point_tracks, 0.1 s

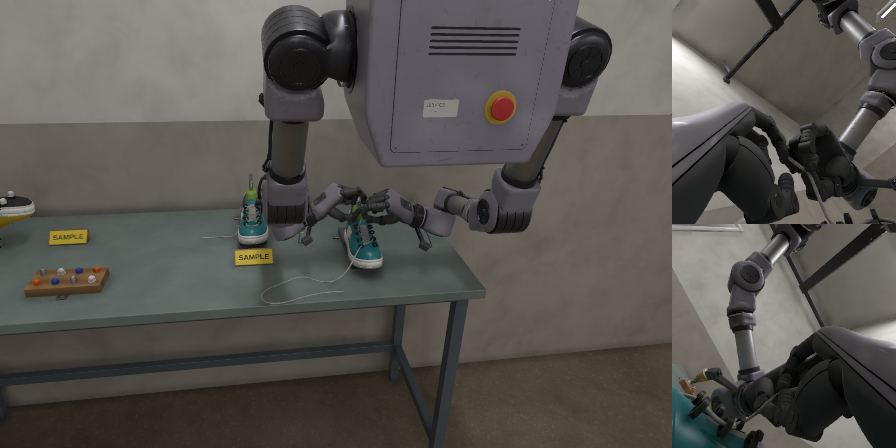R 67 -24 1317, -96 17 23, -29 -62 -73, 0, tips 14 40 109, 21 50 110, 5 44 65, -12 42 58, -28 39 53. L 76 -49 1328, 93 15 33, -29 85 44, 8, tips 15 -30 108, 22 -62 109, 5 -44 72, -11 -41 64, -27 -38 58. Base. Camera 1496, 3 -90 -43
0: (404.8, 205.7, 1.289)
1: (361.1, 216.3, 1.324)
2: (359.2, 211.5, 1.309)
3: (0.014, 0.040, 0.109)
4: (0.021, 0.050, 0.110)
5: (0.005, 0.044, 0.065)
6: (-0.012, 0.042, 0.058)
7: (-0.028, 0.039, 0.053)
10: (321.0, 197.6, 1.289)
11: (361.5, 209.4, 1.334)
12: (364.8, 200.2, 1.322)
13: (0.015, -0.030, 0.108)
14: (0.022, -0.062, 0.109)
15: (0.005, -0.044, 0.072)
16: (-0.011, -0.041, 0.064)
17: (-0.027, -0.038, 0.058)
base: (0.000, 0.000, 0.000)

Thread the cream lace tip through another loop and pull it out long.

3: (0.016, 0.046, 0.106)
4: (0.020, 0.044, 0.106)
5: (0.005, 0.044, 0.064)
6: (-0.011, 0.041, 0.058)
7: (-0.027, 0.040, 0.052)
10: (320.7, 197.6, 1.288)
11: (361.3, 209.1, 1.334)
12: (364.3, 200.6, 1.322)
13: (0.015, -0.031, 0.109)
15: (0.005, -0.044, 0.074)
16: (-0.011, -0.040, 0.065)
17: (-0.027, -0.037, 0.059)
